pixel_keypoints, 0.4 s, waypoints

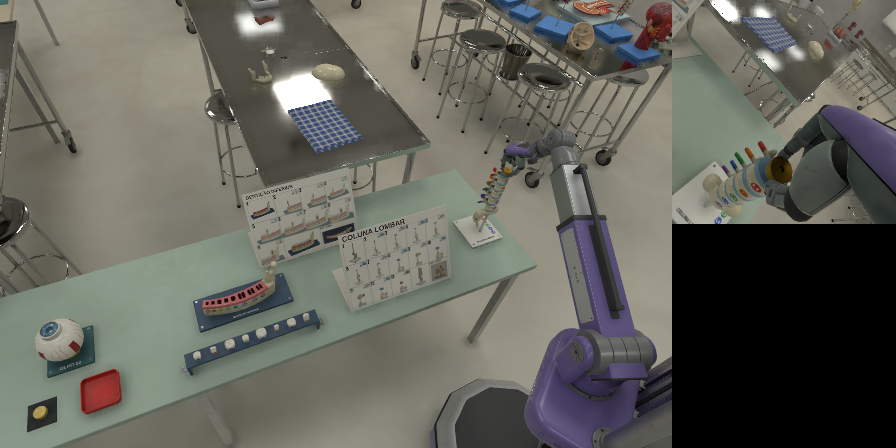R 611 -192 1533, -3 65 76, -58 -63 51, 9, tips 15 27 122, 16 67 123, 7 36 86, -9 31 78, -18 32 69. Base. Camera 1390, 3 -65 -76

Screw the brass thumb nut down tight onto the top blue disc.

R681379500669421501669416499t506540477i508457479m500497493r500498494l502499493 B500500500
